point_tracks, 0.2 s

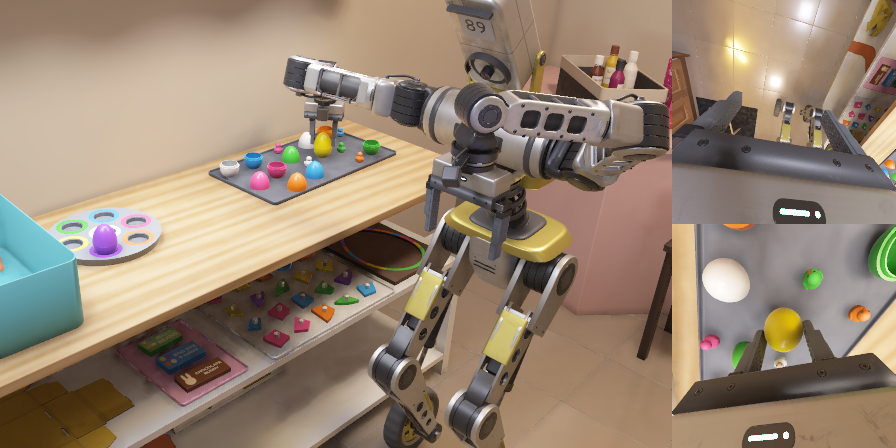R -38 -246 2252, -5 88 47, 99 11 -10, 51. L 195 19 1184, -5 88 47, -72 -36 59, 110. Base. Camera 882, 5 -88 -46
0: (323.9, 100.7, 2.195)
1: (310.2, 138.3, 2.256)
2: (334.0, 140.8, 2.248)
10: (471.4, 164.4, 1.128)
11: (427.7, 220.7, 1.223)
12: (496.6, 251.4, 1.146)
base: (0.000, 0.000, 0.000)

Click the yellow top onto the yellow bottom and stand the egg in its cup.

0: (323.2, 99.9, 2.194)
1: (310.8, 138.0, 2.253)
2: (332.1, 140.1, 2.246)
10: (469.9, 162.2, 1.130)
11: (426.5, 218.9, 1.224)
12: (495.3, 249.1, 1.147)
